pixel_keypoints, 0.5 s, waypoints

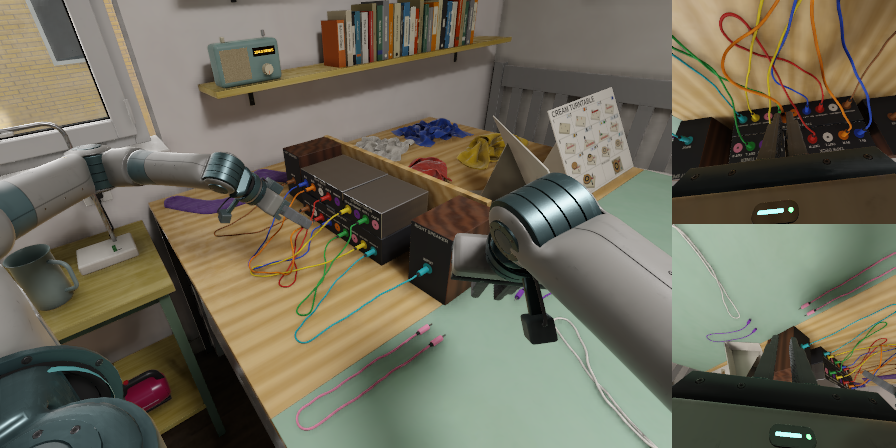R 233 101 554, 19 40 90, -97 -7 24, 21. L -82 -5 933, 58 39 71, -60 -39 70, 10. Base. Camera 595, -7 -85 -53

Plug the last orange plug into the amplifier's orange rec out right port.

R667562499663598499635594499 L453482581480505569484510578 B500500500
